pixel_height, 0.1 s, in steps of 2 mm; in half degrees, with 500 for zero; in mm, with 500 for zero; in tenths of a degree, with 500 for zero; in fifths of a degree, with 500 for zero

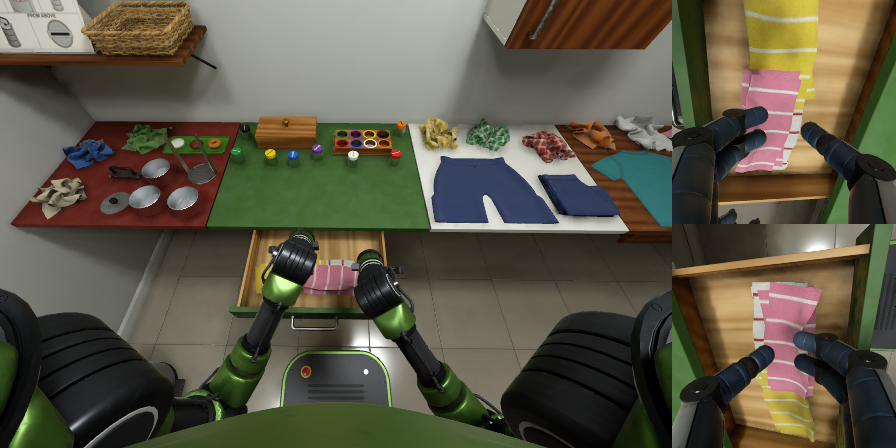R 86 706 278, 1 97 24, 0 24 -97, 17, tips 0 -17 145, 12 17 146, -12 16 147. L -85 690 316, 1 99 15, -3 -15 99, 30, tips 0 24 146, 12 -23 147, -12 -23 146. Base. Head 0 57. Camera 1565, 0 84 54, 100 0 0

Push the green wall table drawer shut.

R363288427518500500491t500505500i500495500m500495500 L298253446502495500501t500501500i500500500m500500500 B500500500
